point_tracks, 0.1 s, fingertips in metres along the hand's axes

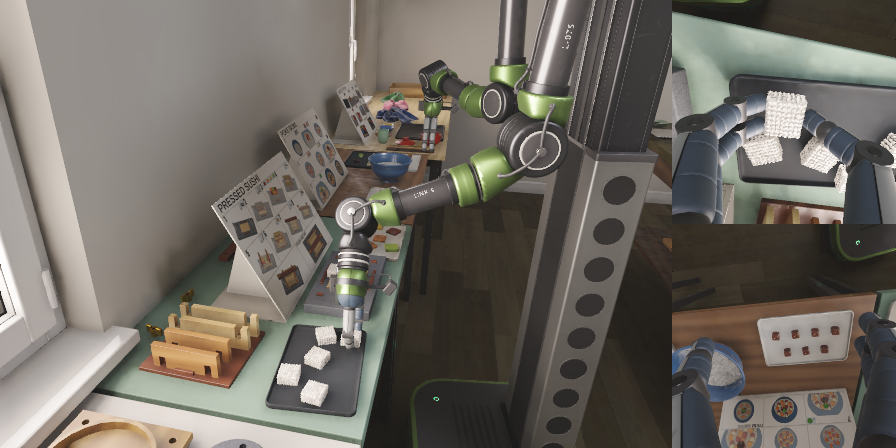R 319 -282 1648, -1 91 41, -24 40 -88, 126, tips 0 -75 146, 12 74 147, -12 74 147. L 30 222 971, 0 91 41, -15 41 -90, 30, tips 0 24 144, 12 -22 146, -12 -23 146. Base. Camera 1428, 0 -91 -41
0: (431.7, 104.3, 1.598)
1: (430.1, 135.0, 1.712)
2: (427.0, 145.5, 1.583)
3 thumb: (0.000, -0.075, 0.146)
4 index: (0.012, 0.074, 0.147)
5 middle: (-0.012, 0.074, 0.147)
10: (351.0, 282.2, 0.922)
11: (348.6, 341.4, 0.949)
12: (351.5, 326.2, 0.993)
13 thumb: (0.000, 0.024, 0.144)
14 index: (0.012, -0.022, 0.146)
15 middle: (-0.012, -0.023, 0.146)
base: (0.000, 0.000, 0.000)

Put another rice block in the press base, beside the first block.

0: (431.8, 104.3, 1.598)
1: (430.2, 134.9, 1.712)
2: (427.1, 145.5, 1.583)
10: (351.2, 257.5, 0.903)
11: (348.3, 316.2, 0.938)
12: (352.4, 306.6, 0.968)
13 thumb: (0.000, 0.018, 0.143)
14 index: (0.012, -0.016, 0.145)
15 middle: (-0.012, -0.019, 0.145)
